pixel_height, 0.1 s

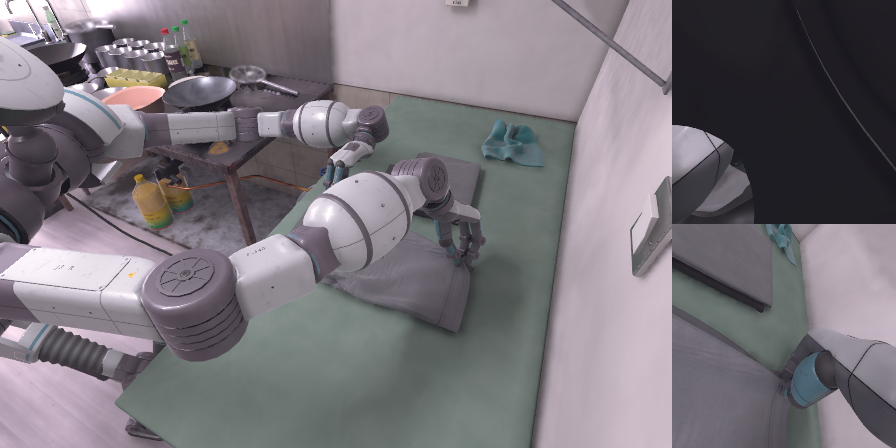R 249 644 566, 12 92 -37, 84 10 53, 0, tips 20 53 150, 25 70 154, 6 67 152. L -38 642 804, -26 83 -49, 38 56 74, 0, tips 21 -54 151, 32 -67 154, 6 -67 153. Base. Camera 697, -4 68 73, 100 5 0

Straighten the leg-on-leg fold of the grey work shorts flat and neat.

R458257051500500500500t506527488i503477490m500494497 L334197053t505472486i496522489m501509495 B500500500
